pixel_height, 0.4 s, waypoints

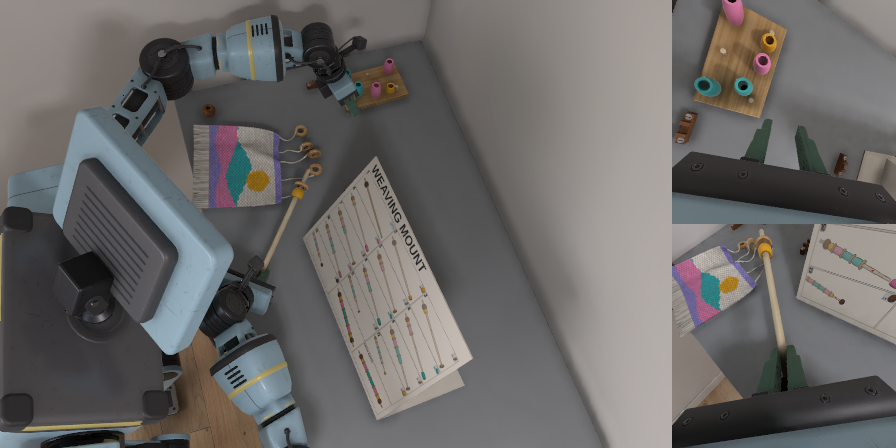R -111 1393 550, 27 71 65, 93 -1 -38, 9. L 79 1364 957, 37 93 -5, 40 -21 -89, 33. Base. Camera 1440, 3 90 43, 100 -3 0

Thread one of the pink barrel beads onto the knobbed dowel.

R260273048500500500491 L362089075520520478500 B500500500
